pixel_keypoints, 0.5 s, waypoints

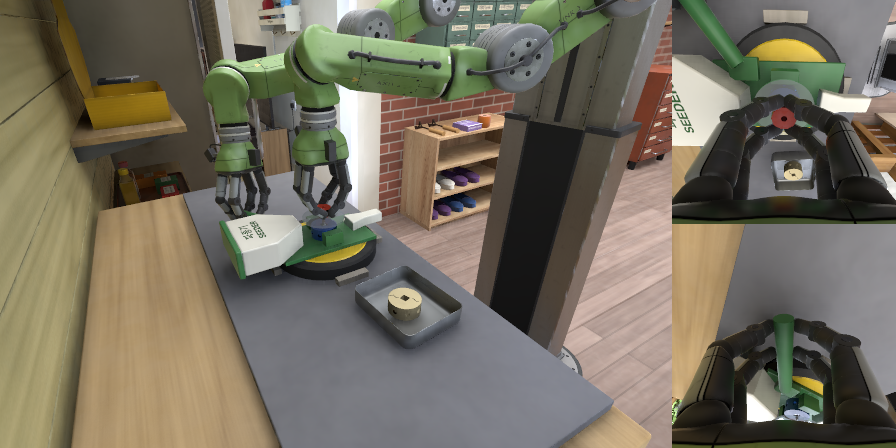R -187 -19 772, 6 95 29, 50 -29 82, 16, tips 18 -16 146, 18 17 146, -18 17 146, -18 -16 146. L -24 -31 687, 3 88 48, 89 -24 39, 0, tips 19 6 146, 18 -7 147, -18 -8 146, -18 8 147. Base. Camera 411, -3 -88 -48

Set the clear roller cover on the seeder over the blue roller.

R402397499406486507413481492t500509497i501487495m501487495r501513495 L483388508491479507481482507t500494497i500512495m500509496r500488494 B500500500
